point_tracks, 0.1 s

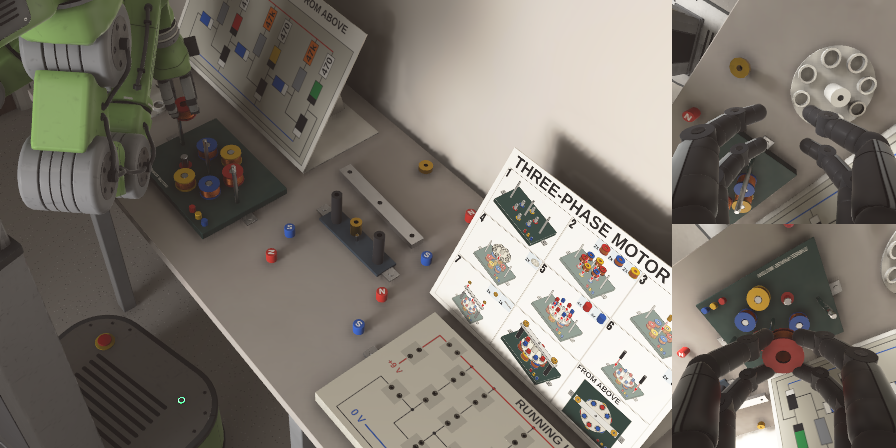R -275 -217 1578, 10 64 76, -22 -73 64, 16, tips 19 -17 145, 18 16 145, -18 15 145, -18 -17 146. L -409 -280 1719, 0 66 75, 19 -74 64, 32, tips 19 24 146, 18 -24 146, -18 -25 146, -18 25 147. Base. Camera 2005, 0 -66 -75
0: (166.0, 50.3, 1.486)
1: (183.7, 109.3, 1.566)
2: (181.5, 96.3, 1.589)
3: (0.019, -0.017, 0.145)
4: (0.018, 0.016, 0.145)
5: (-0.018, 0.015, 0.145)
6: (-0.018, -0.017, 0.146)
10: (115.4, 30.6, 1.628)
11: (131.5, 72.4, 1.736)
12: (122.2, 89.3, 1.702)
13: (0.019, 0.024, 0.146)
14: (0.018, -0.024, 0.146)
15: (-0.018, -0.025, 0.146)
16: (-0.018, 0.025, 0.147)
base: (0.000, 0.000, 0.000)

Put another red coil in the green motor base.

0: (162.4, 69.9, 1.523)
1: (177.7, 124.5, 1.607)
2: (177.3, 116.6, 1.621)
3: (0.018, -0.005, 0.141)
4: (0.019, -0.003, 0.137)
5: (-0.017, -0.002, 0.139)
6: (-0.018, 0.004, 0.137)
10: (115.5, 30.4, 1.628)
11: (131.5, 72.2, 1.736)
12: (122.3, 89.2, 1.702)
